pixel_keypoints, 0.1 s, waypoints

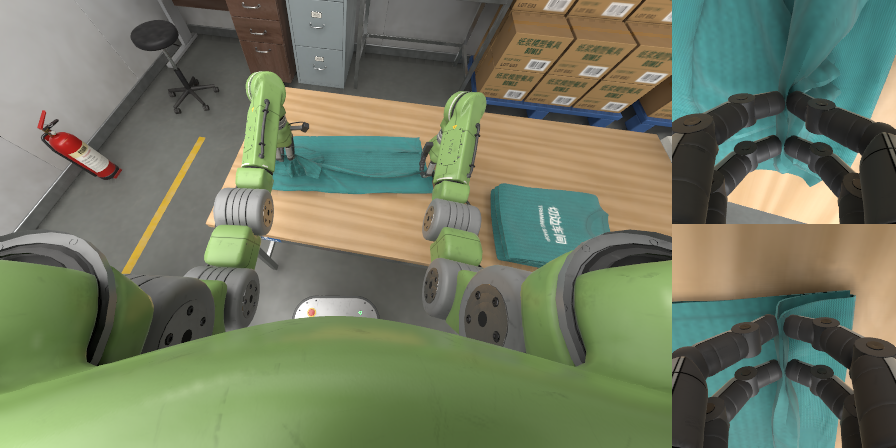R 327 -189 800, 0 41 91, 0 91 -41, 1, tips 19 -9 144, 18 7 143, -18 8 144, -18 -8 144. L -170 -243 782, 0 31 95, 7 95 -31, 0, tips 18 8 144, 18 -7 143, -18 -8 144, -18 8 144. Base. Head 0 66. Camera 1510, 0 -40 -91

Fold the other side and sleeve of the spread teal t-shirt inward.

R600384538586417531587420536t500522488i500470482m500470480r500530481 L446366574454401566454393565t500479488i500528482m500530481r500470481 E503495
